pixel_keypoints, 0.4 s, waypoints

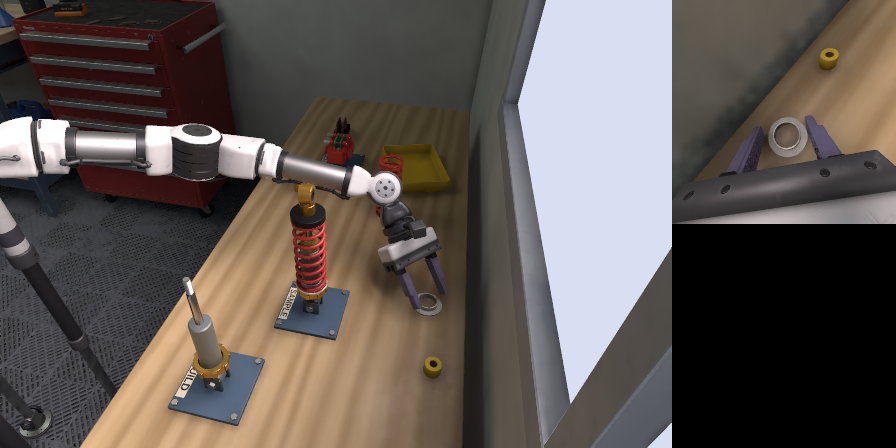R 180 138 855, 39 92 0, -83 36 -42, 58. Base. Camera 678, 0 -77 -63

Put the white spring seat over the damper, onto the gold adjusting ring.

R567524503606596503576621504 B500500500
